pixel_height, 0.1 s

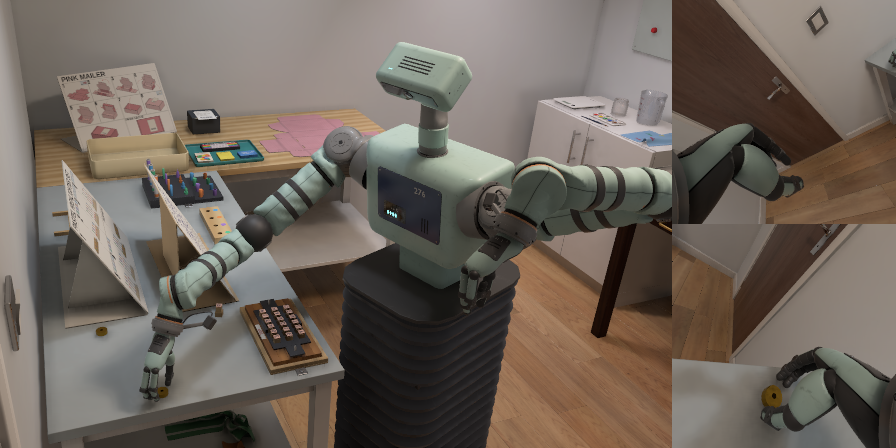R -313 951 1121, 0 100 0, -38 0 -93, 36, tips 13 16 104, 20 64 105, 5 64 105. L 241 560 883, -1 100 0, 74 1 68, 10, tips 13 -23 105, 12 -55 105, 5 -37 62. Base. Camera 970, 2 44 90, 100 -5 0

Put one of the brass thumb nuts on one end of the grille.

R160389014500500500501t500499500i500500500m500500500 L473303410t500500500i500500500m500500500 B500500500
